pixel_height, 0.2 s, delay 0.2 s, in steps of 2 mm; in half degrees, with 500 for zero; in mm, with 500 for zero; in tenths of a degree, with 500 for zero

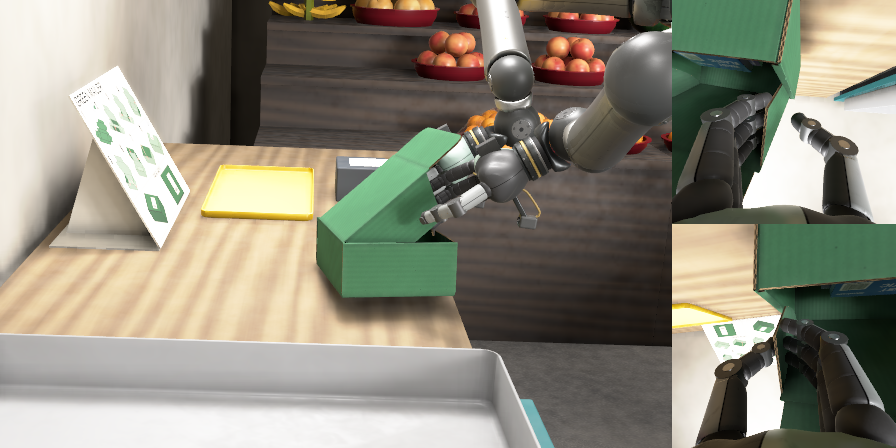R 114 401 1662, -85 52 1, -3 -3 -100, 0, tips 0 -12 144, 23 5 146, 0 5 147, -23 6 146. L 153 371 1418, -85 53 3, -4 0 -100, 22, tips 0 17 145, 23 -22 147, 0 -23 147, -23 -23 147. Base. Camera 1309, 1 27 96, 100 -4 0

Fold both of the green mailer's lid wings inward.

R392191453500501500500t500508496i500496498m500494497r500495498 L435228468518510498537t500520500i500480497m500481497r500481497 B500500500
